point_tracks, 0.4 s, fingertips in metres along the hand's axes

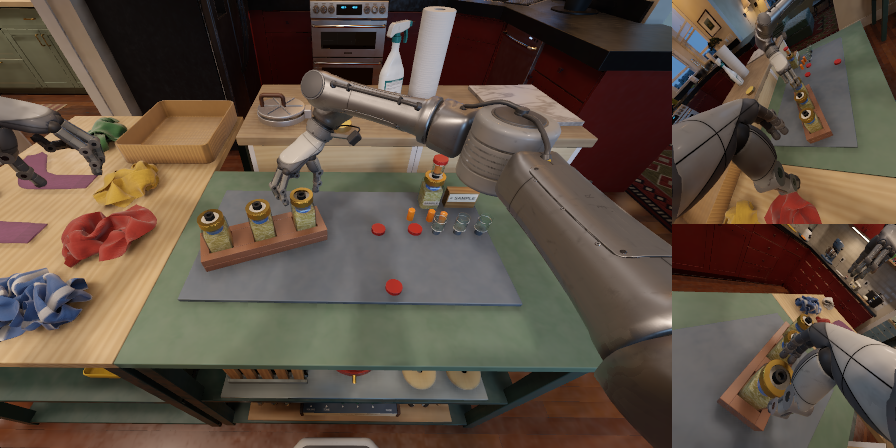R -88 -76 693, -1 69 73, -89 32 -32, 67, tips 12 9 134, 26 93 136, 6 92 135, -11 43 71. L -478 -91 495, 0 69 72, -85 38 -37, 67, tips 12 -9 134, 25 -93 136, 7 -93 135, -11 -43 71. Base. Head 0 46. Camera 599, 0 -69 -72
0: (295.5, 150.0, 0.606)
1: (315.8, 187.5, 0.707)
2: (283.1, 197.5, 0.679)
3 thumb: (0.012, 0.009, 0.134)
4 index: (0.026, 0.093, 0.136)
5 middle: (0.006, 0.092, 0.135)
6 ring: (-0.011, 0.043, 0.071)
10: (8.8, 104.5, 0.409)
11: (35.1, 180.1, 0.479)
12: (94.4, 164.5, 0.511)
13 thumb: (0.012, -0.009, 0.134)
14 index: (0.025, -0.093, 0.136)
15 middle: (0.007, -0.093, 0.135)
16 ring: (-0.011, -0.043, 0.071)
base: (0.000, 0.000, 0.000)
head: (0.001, 0.799)

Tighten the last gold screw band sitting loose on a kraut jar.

0: (294.7, 150.5, 0.608)
1: (310.7, 186.4, 0.712)
2: (288.1, 200.0, 0.676)
3 thumb: (0.013, 0.017, 0.134)
4 index: (0.026, 0.084, 0.136)
5 middle: (0.006, 0.084, 0.135)
6 ring: (-0.011, 0.043, 0.072)
10: (8.7, 104.6, 0.409)
11: (34.9, 180.2, 0.479)
12: (94.4, 164.5, 0.511)
14 index: (0.025, -0.094, 0.135)
15 middle: (0.006, -0.093, 0.135)
16 ring: (-0.011, -0.044, 0.071)
